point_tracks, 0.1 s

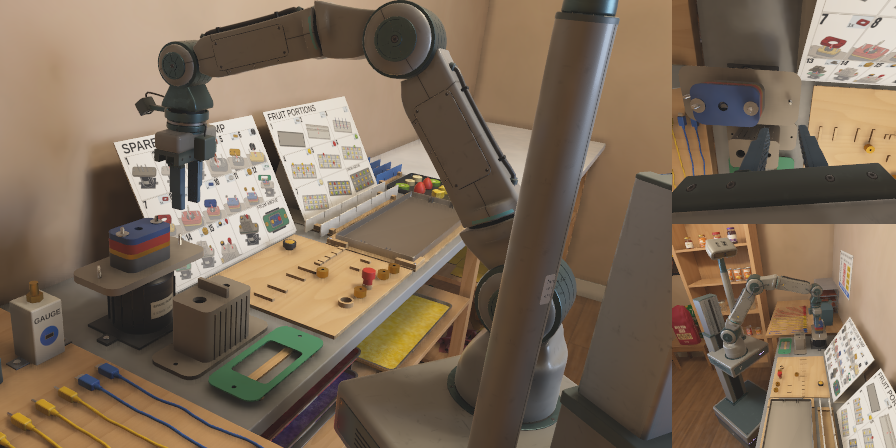R -254 -43 1039, -9 93 36, 36 -30 88, 35. Base. Camera 563, 9 -93 -35
0: (185.9, 127.8, 0.996)
1: (175.7, 201.9, 1.015)
2: (194.6, 193.3, 1.064)
base: (0.000, 0.000, 0.000)

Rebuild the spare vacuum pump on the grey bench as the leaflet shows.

0: (216.0, 135.4, 1.029)
1: (207.8, 207.4, 1.046)
2: (220.6, 198.0, 1.097)
